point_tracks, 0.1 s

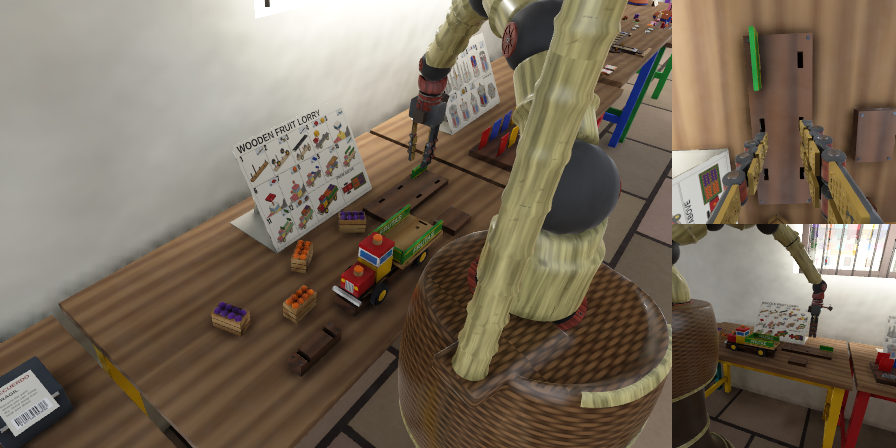R 249 -201 1456, -5 79 61, 77 42 -48, 37. Base. Camera 871, 4 -78 -62
0: (424.7, 119.0, 1.382)
1: (410.3, 152.5, 1.470)
2: (426.4, 159.2, 1.442)
base: (0.000, 0.000, 0.000)

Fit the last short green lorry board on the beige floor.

0: (427.3, 113.3, 1.434)
1: (413.2, 145.7, 1.523)
2: (428.8, 152.2, 1.495)
